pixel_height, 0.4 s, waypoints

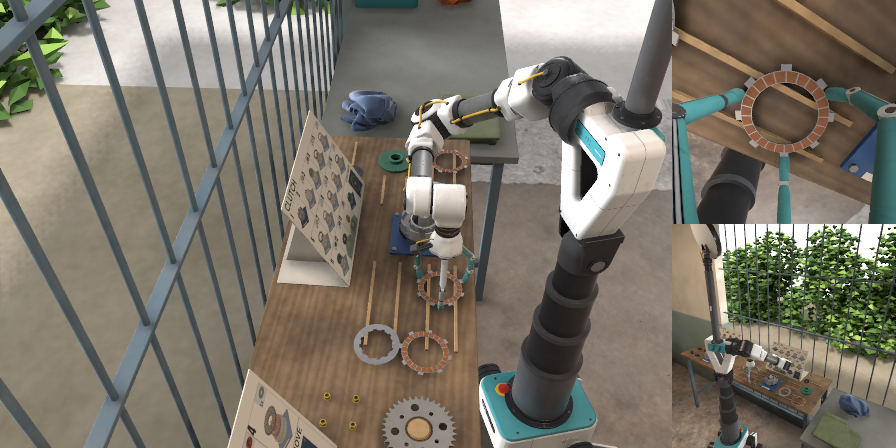R 207 1246 1076, 0 100 0, 16 0 99, 112, tips 0 -61 199, 54 32 200, -54 32 199. Base. Camera 1257, -4 68 73, 100 5 0

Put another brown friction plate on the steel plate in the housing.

R440277032500498500498i499499500m501499500
